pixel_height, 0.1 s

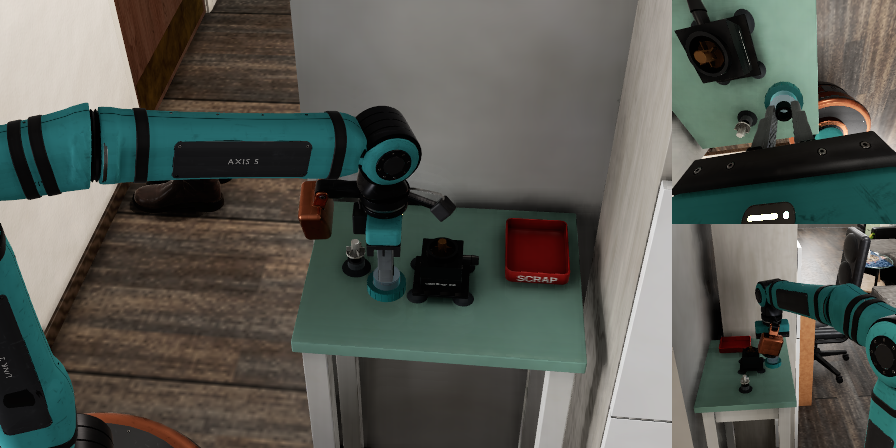R 21 962 984, 0 100 0, -9 0 -100, 21. Camera 1065, -4 66 75, 100 6 0

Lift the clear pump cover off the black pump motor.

R385286061500500500479
